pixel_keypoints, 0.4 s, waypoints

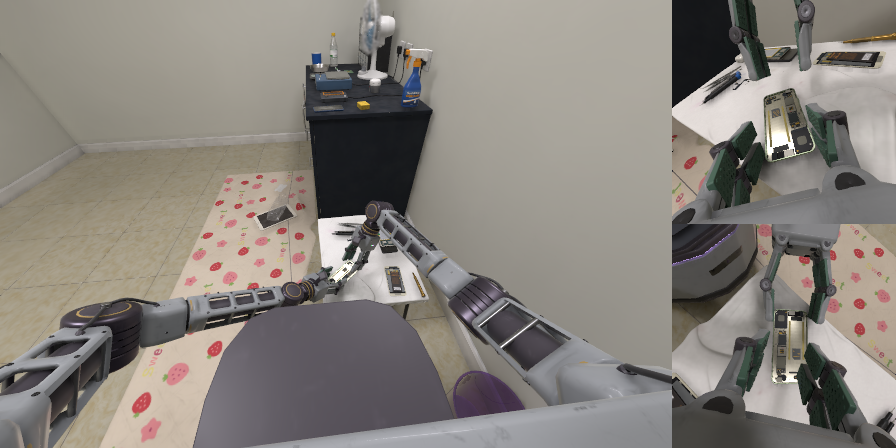R 66 146 872, -36 81 46, -52 -59 62, 48. L -5 212 877, 61 -7 79, 71 49 -50, 66. Camera 793, -2 -72 -69

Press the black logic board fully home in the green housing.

R534509497527558492515537501 L477593501505588504491571497
